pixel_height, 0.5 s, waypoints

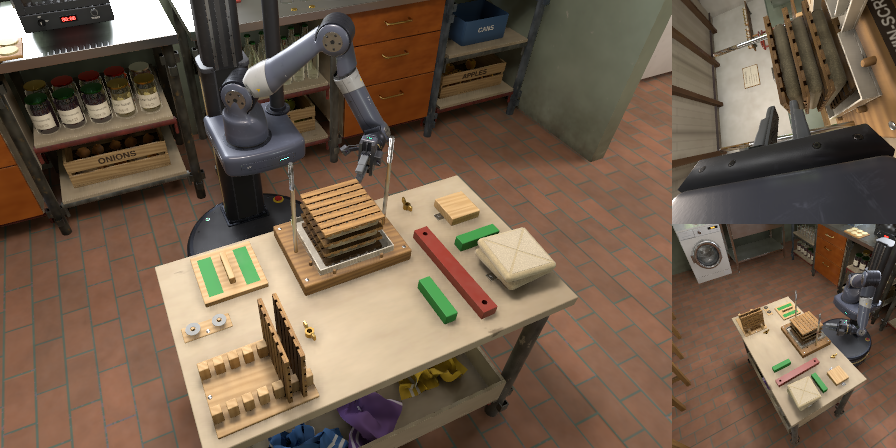R 78 900 1122, -29 -3 -96, -2 100 -2, 20. Base. Camera 1055, 1 70 71, 100 -1 0

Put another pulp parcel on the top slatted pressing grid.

R360168166500501500521 B500500500
